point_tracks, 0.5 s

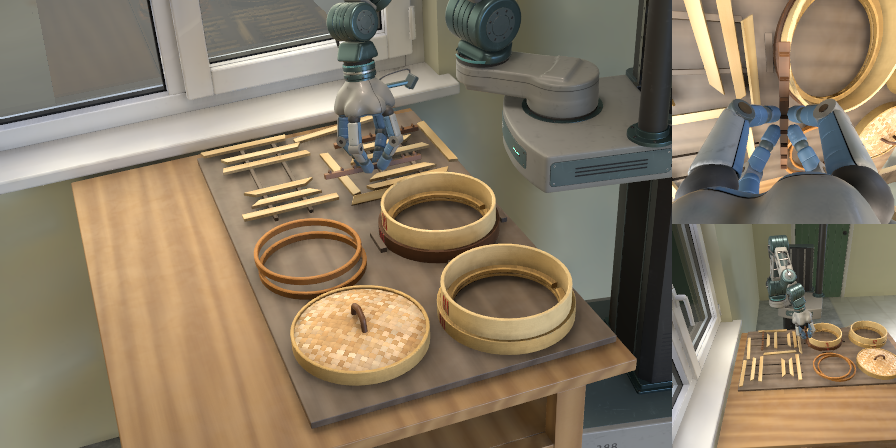R 68 -117 1884, 15 93 33, -47 36 -81, 18, tips 0 -19 157, 19 0 157, 0 19 157, -19 0 157. Base. Camera 1045, -8 -84 -54
0: (362.5, 97.9, 1.845)
1: (376.1, 157.3, 1.899)
2: (367.0, 163.6, 1.868)
3: (0.000, -0.019, 0.157)
4: (0.019, 0.000, 0.157)
5: (0.000, 0.019, 0.157)
6: (-0.019, 0.000, 0.157)
base: (0.000, 0.000, 0.000)

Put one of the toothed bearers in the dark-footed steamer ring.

0: (420.5, 115.7, 1.792)
1: (435.0, 179.5, 1.826)
2: (429.7, 182.6, 1.806)
3: (0.000, -0.014, 0.155)
4: (0.010, 0.000, 0.153)
5: (0.000, 0.011, 0.153)
6: (-0.011, 0.000, 0.153)
